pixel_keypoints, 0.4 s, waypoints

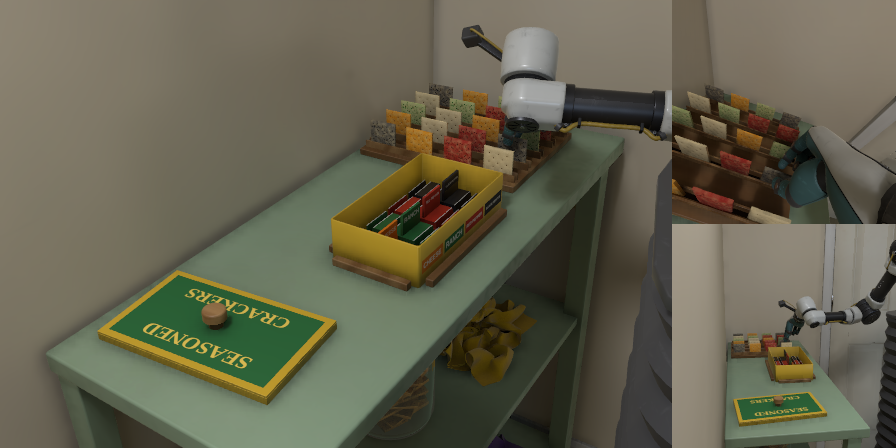R 286 -143 1257, -17 69 71, 66 -45 60, 5, tips 15 32 124, 16 61 126, 6 44 75, -10 40 66, -21 39 60. Base. Camera 589, -5 -86 -50

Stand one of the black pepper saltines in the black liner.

R702275500673371501679364498t500505500i501493500m500500500r500500500l500500499 B500500500
